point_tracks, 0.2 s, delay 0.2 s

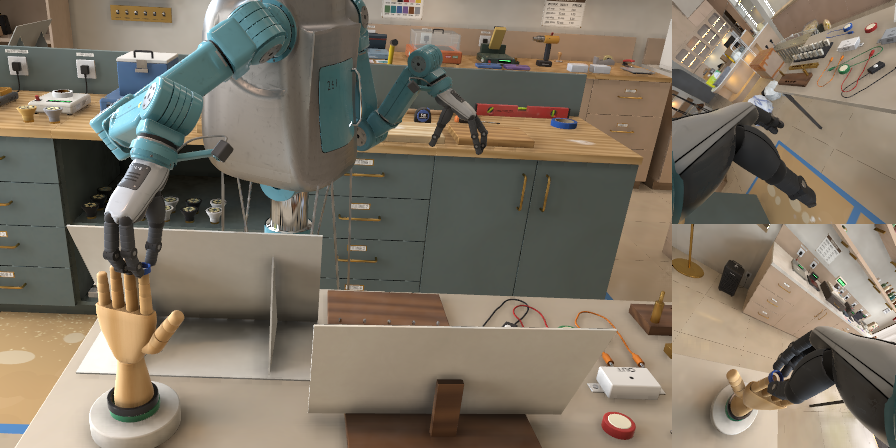R -269 53 851, -3 91 40, -44 35 -83, 17, tips 15 28 125, 23 60 126, 7 60 125. L 298 -195 1535, -5 92 39, -92 -19 33, 96, tips 15 12 123, 21 -106 124, 4 -106 125. Base. Camera 686, 5 -92 -39
0: (131.1, 179.6, 0.802)
1: (148.9, 256.4, 0.866)
2: (130.2, 267.1, 0.835)
3: (0.015, 0.028, 0.125)
4: (0.023, 0.060, 0.126)
5: (0.007, 0.060, 0.125)
10: (461.2, 96.6, 1.488)
11: (432.2, 141.2, 1.554)
12: (478.2, 148.3, 1.516)
13: (0.015, 0.012, 0.123)
14: (0.021, -0.106, 0.124)
15: (0.004, -0.106, 0.125)
base: (0.000, 0.000, 0.000)

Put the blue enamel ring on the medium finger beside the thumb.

0: (133.2, 205.2, 0.817)
1: (147.1, 281.1, 0.874)
2: (136.1, 287.9, 0.856)
3: (0.016, 0.038, 0.123)
4: (0.023, 0.056, 0.124)
5: (0.006, 0.056, 0.124)
